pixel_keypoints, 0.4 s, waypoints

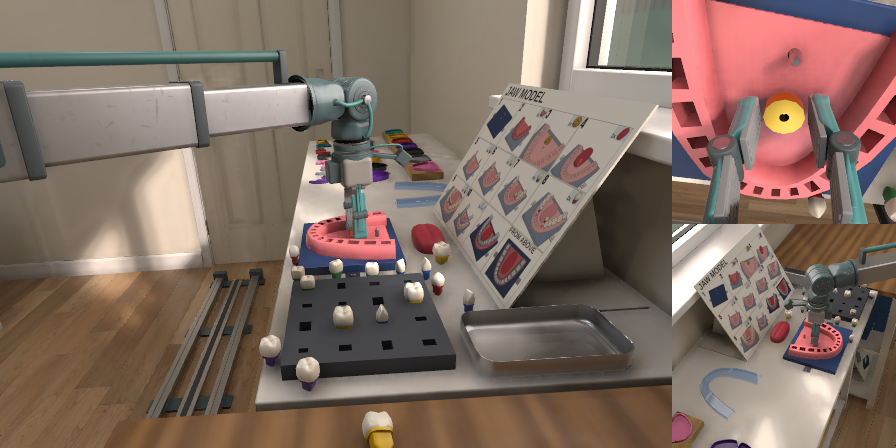R 37 5 807, 7 93 36, 24 33 -91, 34. Base. Camera 338, -6 -93 -36

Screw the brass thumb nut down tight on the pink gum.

R516407500514497492524508508
